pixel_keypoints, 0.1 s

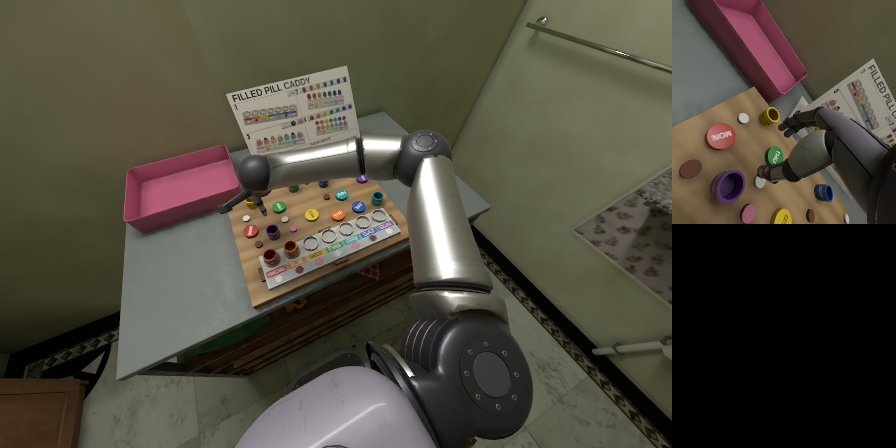R -209 -55 614, 0 58 81, -51 -70 50, 54, tips 12 6 105, 20 72 106, 5 72 106, -8 34 55. Base. Head -26 55. Camera 591, 0 -57 -82

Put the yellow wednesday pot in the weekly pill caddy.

R399403571417467559410439563t500500500i500500500m500501500r500500500 B500500500
